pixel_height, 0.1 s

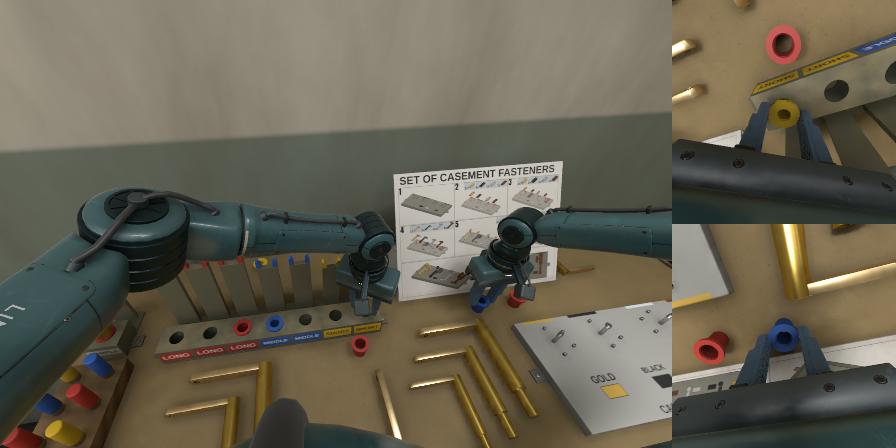R 332 528 378, 0 100 0, -99 0 -16, 34. L 61 503 342, 3 100 6, -91 0 42, 34. Base. Camera 570, 0 64 77, 100 0 0

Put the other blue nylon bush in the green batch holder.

R481297041500500500466 L364307056500500500515 B500500500
